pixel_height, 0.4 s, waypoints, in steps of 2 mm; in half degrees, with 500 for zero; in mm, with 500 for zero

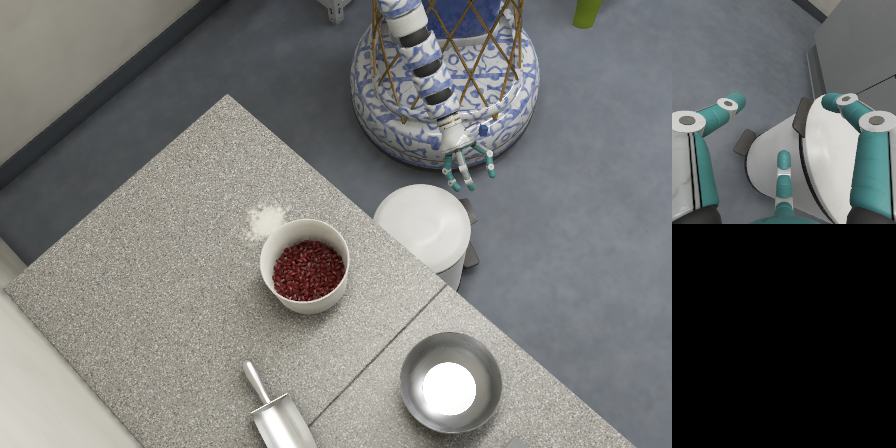R 216 1915 924, 36 48 -80, -89 -9 -45, 92, tips 0 -54 147, 46 27 147, -47 27 147. Camera 2299, -6 92 39, 100 7 0

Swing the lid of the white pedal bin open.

R483204185501501499501t500500500i500500500m500500500
